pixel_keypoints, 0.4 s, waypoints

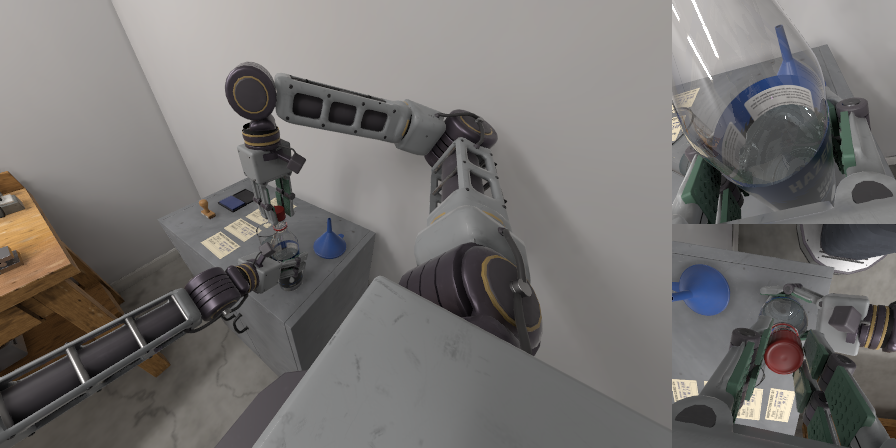R -132 -33 504, 0 77 64, -70 45 -55, 31. L -124 90 624, 46 -17 87, 86 33 -38, 63. Camera 568, 0 -77 -64

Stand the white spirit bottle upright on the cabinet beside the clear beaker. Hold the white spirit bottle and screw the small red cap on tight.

R429404505448474500431485511 L422570503465555504444539500
